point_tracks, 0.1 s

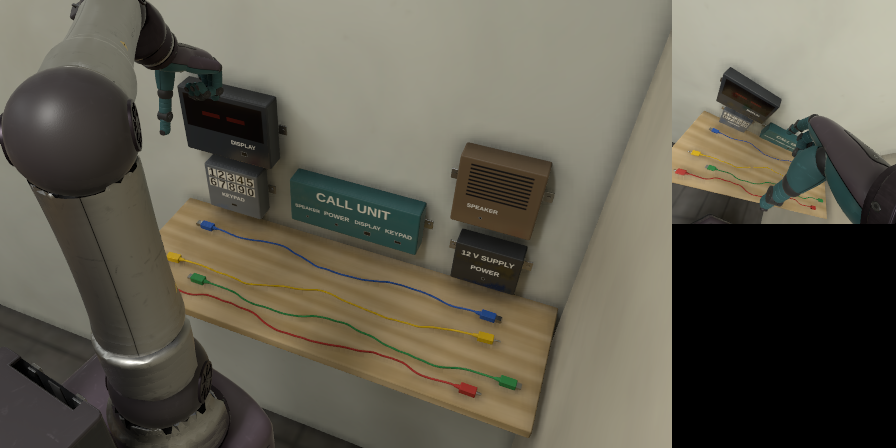R -226 -179 998, -1 74 67, 53 -57 63, 70, tips 15 -12 123, 15 104 124, 7 44 75, -10 40 67, -22 39 61. Base. Camera 990, 1 -74 -67
0: (178.1, 36.9, 0.917)
1: (170.2, 122.2, 0.969)
2: (209.3, 95.9, 1.026)
3: (0.015, -0.012, 0.123)
4: (0.015, 0.104, 0.124)
5: (0.007, 0.044, 0.075)
6: (-0.010, 0.040, 0.067)
7: (-0.022, 0.039, 0.061)
base: (0.000, 0.000, 0.000)

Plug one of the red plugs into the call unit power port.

0: (179.0, 41.4, 0.929)
1: (173.6, 122.3, 0.987)
2: (203.8, 101.8, 1.033)
3: (0.015, 0.000, 0.125)
4: (0.015, 0.088, 0.126)
5: (0.007, 0.044, 0.074)
6: (-0.010, 0.040, 0.066)
7: (-0.022, 0.038, 0.060)
